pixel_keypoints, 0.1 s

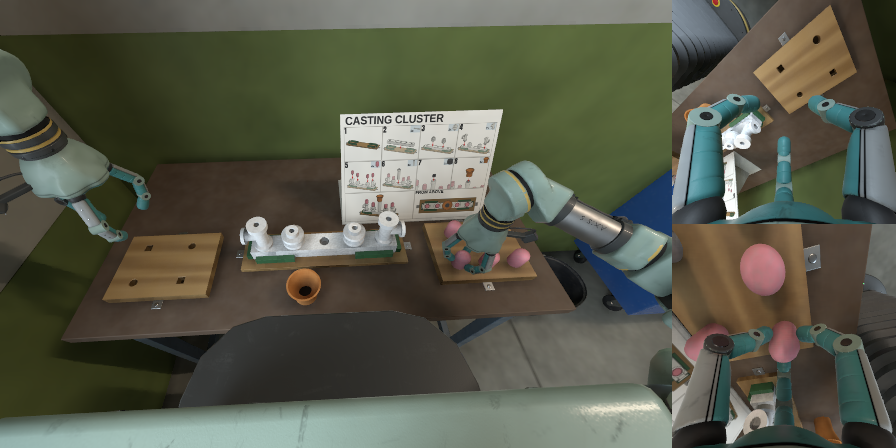R 309 83 623, 0 60 80, -63 62 -46, 31, tips 0 -23 146, 21 12 146, -20 12 146. L -387 -12 456, 0 60 80, -100 -5 4, 63, tips 0 40 146, 34 -19 146, -34 -20 146. Base. Head -3 53. Camera 612, 0 -60 -80

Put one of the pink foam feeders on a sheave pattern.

R646495456625534458619550468t500503499i496498498m504498499 L227410500263487500306491500t500500500i500500500m501500500 B500500500 E500500
